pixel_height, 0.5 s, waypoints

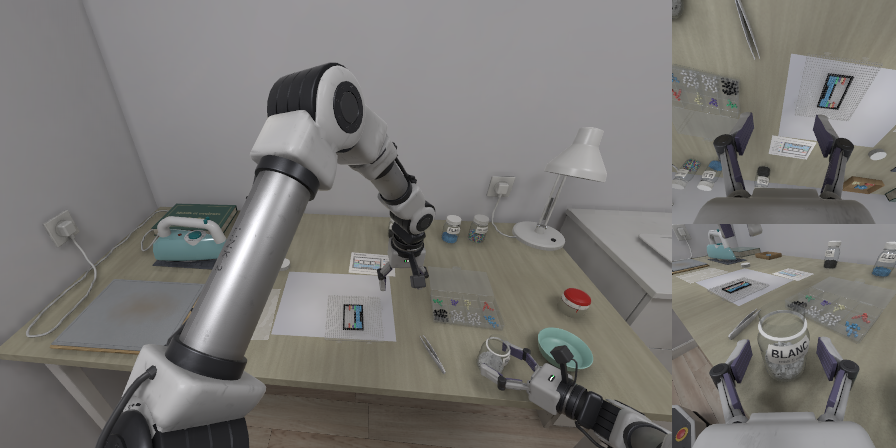R 357 633 419, -59 24 77, 79 1 61, 82. L 155 530 546, 3 99 11, -100 3 -3, 76. Camera 672, 0 55 84, 100 0 0

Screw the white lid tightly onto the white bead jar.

R487353036500500499470 L349262142493454502493
